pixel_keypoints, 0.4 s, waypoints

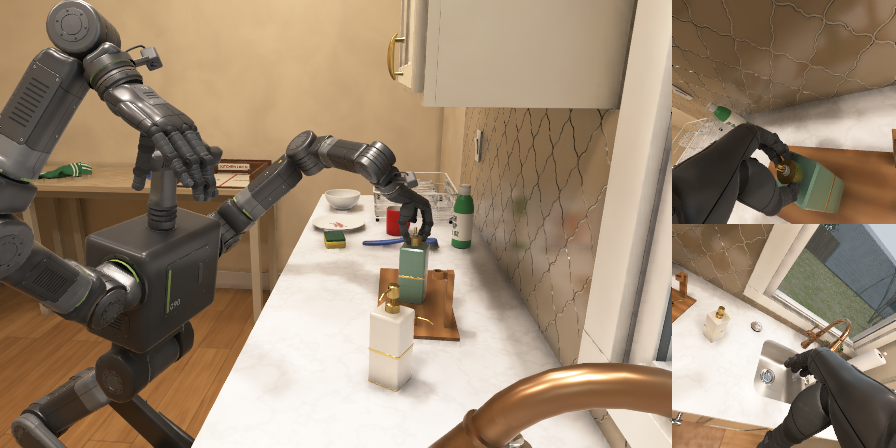R -224 -52 680, 0 96 29, 94 11 -33, 96, tips 15 -12 123, 21 106 124, 4 106 125, -13 107 122, -28 104 102. L 189 32 1193, 3 95 31, -85 19 -50, 25, tips 16 -26 124, 24 -68 125, 6 -66 124, -10 -40 60, -21 -40 54. Base. Camera 546, 0 -96 -29

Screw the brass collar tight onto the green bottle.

R330307500305437500374447500 L578449504570521513583522490t502468488i498519494m499515494r499499497l500498497 B500500500
